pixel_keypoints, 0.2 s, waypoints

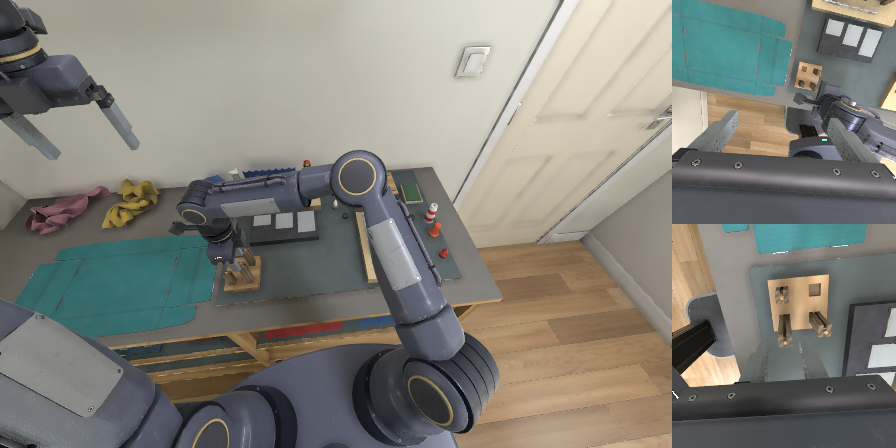R -264 95 674, 0 62 79, -12 -78 61, 36. L -399 -128 414, 0 61 79, 97 -18 14, 110. Base. Head -13 52. Camera 746, 0 -61 -79

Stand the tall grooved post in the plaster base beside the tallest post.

R384513500399566500402539500 L184260500299374500212390500 B500500500
